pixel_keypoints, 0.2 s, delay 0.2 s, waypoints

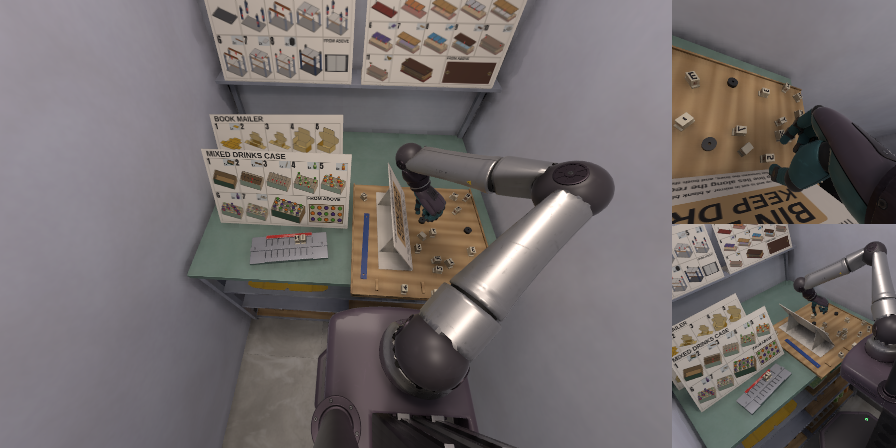R 302 -31 822, -3 54 84, 84 47 -27, 19, tips 15 23 124, 15 71 126, 7 43 74, -10 40 66, -22 39 60. Base. Head 3 57. Camera 843, 0 -54 -84

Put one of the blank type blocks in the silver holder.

R602475590587500579593507579t500500500i500500500m500500500r500500500l500500500 B500500500
